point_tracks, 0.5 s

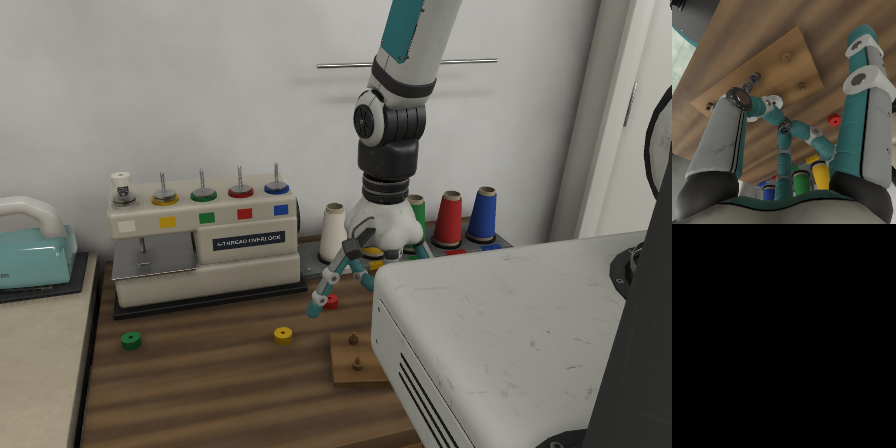R 61 98 763, -2 90 44, -16 -43 89, 12, tips 0 -14 132, 97 -31 142, 8 12 133, -8 11 132, -96 -31 142. Base. Camera 524, 2 -90 -44
0: (382.7, 215.2, 0.710)
1: (380.8, 298.6, 0.748)
2: (375.4, 286.1, 0.777)
3: (0.000, -0.014, 0.132)
4: (0.097, -0.031, 0.142)
5: (0.008, 0.012, 0.133)
6: (-0.008, 0.011, 0.132)
7: (-0.096, -0.031, 0.142)
base: (0.000, 0.000, 0.000)

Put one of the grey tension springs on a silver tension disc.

0: (302.1, 163.8, 0.730)
1: (303.4, 245.7, 0.773)
2: (301.9, 239.2, 0.791)
3: (0.000, -0.009, 0.129)
4: (0.090, -0.029, 0.145)
5: (0.007, 0.008, 0.130)
6: (-0.006, 0.008, 0.130)
7: (-0.100, -0.032, 0.140)
